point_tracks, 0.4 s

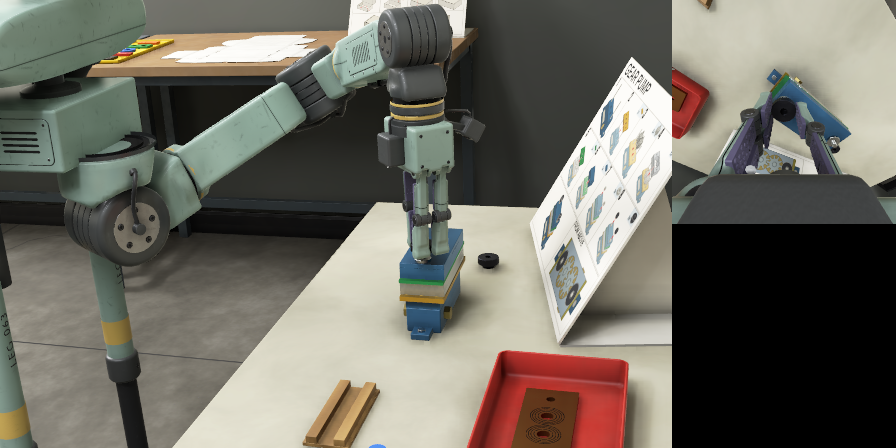R 107 16 1189, 7 94 33, -37 -28 88, 28. Base. Camera 1406, -7 -94 -34
0: (417.6, 141.2, 1.149)
1: (430.7, 241.5, 1.168)
2: (413.1, 230.0, 1.210)
base: (0.000, 0.000, 0.000)

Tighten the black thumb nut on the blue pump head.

0: (417.8, 141.1, 1.149)
1: (414.5, 240.9, 1.173)
2: (428.6, 230.4, 1.205)
